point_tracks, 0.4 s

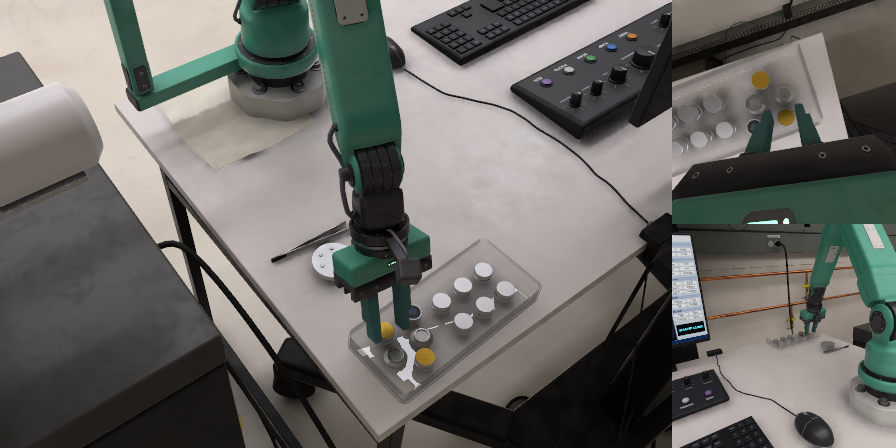R 65 127 868, 11 86 50, -85 34 -40, 31. Camera 781, 1 -64 -77
0: (380.0, 243.1, 0.809)
1: (403.7, 316.1, 0.879)
2: (370.1, 332.2, 0.858)

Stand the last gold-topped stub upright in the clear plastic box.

0: (376.1, 182.2, 0.762)
1: (401.3, 264.4, 0.832)
2: (365.7, 280.2, 0.811)
